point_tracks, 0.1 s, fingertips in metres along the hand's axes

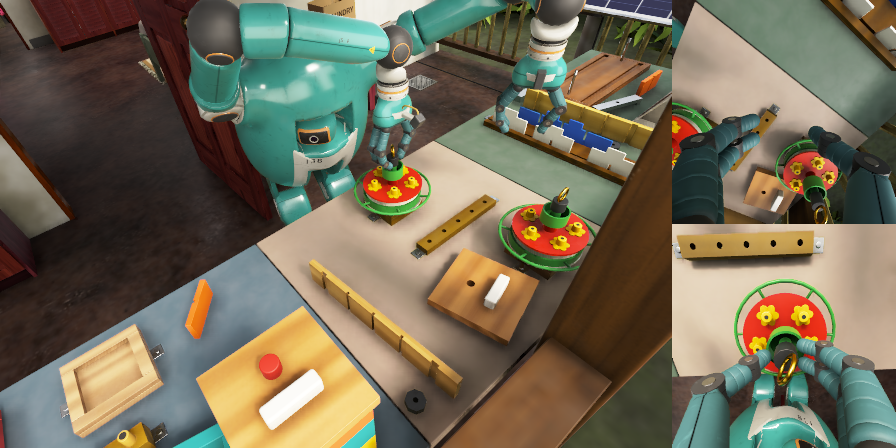R 126 -147 857, 10 72 69, -78 49 -39, 28, tips 0 -23 145, 12 22 146, -12 22 147. L 391 -207 810, 10 68 72, 94 17 -29, 53, tips 0 36 145, 12 -35 147, -12 -35 147. Base. Camera 654, -10 -70 -70
0: (391.8, 105.7, 0.775)
1: (399.8, 151.7, 0.866)
2: (384.1, 160.8, 0.848)
3 thumb: (0.000, -0.023, 0.145)
4 index: (0.012, 0.022, 0.146)
5 middle: (-0.012, 0.022, 0.147)
10: (539.3, 67.8, 0.723)
11: (542.2, 125.6, 0.799)
12: (504.1, 122.0, 0.820)
13 thumb: (0.000, 0.036, 0.145)
14 index: (0.012, -0.035, 0.147)
15 middle: (-0.012, -0.035, 0.147)
base: (0.000, 0.000, 0.000)

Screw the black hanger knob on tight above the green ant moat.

0: (391.6, 105.6, 0.775)
1: (399.4, 151.2, 0.868)
2: (384.3, 161.0, 0.847)
3 thumb: (0.000, -0.024, 0.145)
10: (539.3, 68.0, 0.723)
11: (542.4, 125.8, 0.799)
12: (503.9, 122.2, 0.820)
